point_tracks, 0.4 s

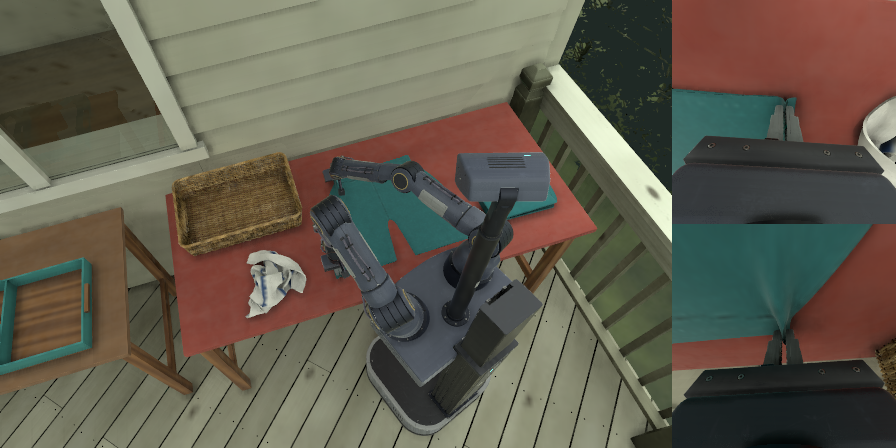R -4 -206 1987, -7 5 100, -96 27 -8, 6. L 11 181 1746, 6 52 85, -96 26 -9, 3. Base. Camera 2403, -7 -52 -85
0: (336.2, 171.2, 1.867)
1: (336.9, 174.9, 1.988)
2: (331.2, 176.4, 1.986)
10: (335.9, 255.9, 1.644)
11: (335.0, 271.2, 1.745)
12: (340.6, 269.6, 1.747)
base: (0.000, 0.000, 0.000)

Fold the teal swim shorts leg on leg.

0: (338.4, 166.8, 1.851)
1: (337.3, 171.3, 1.971)
2: (332.8, 172.3, 1.969)
10: (341.1, 247.7, 1.610)
11: (339.1, 264.1, 1.710)
12: (344.8, 262.5, 1.713)
